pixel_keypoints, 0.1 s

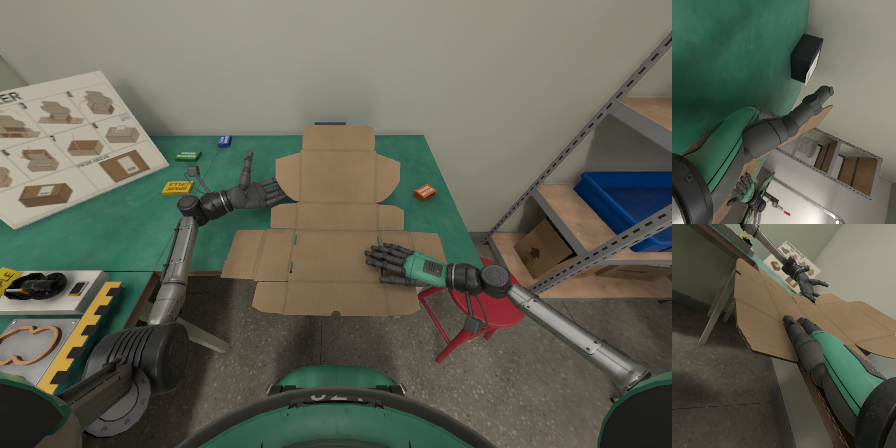R 158 153 597, -38 43 82, -82 -56 -8, 32, tips 56 104 74, 27 145 94, 4 156 98, -18 147 94, -40 124 84. L -156 -129 591, 86 -39 -32, -32 8 -95, 37, tips 109 -53 67, 20 -102 125, 4 -106 125, -11 -107 121, -29 -104 102. Base. Head 0 46. Camera 1309, 0 -62 -79

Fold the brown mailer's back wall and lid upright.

R585569524563595516552584522t499500502i500489511m498488512r500493508l500498502 L408454502434422496447427508t501500499i503491497m500500500r498500500l501499500 B500500500
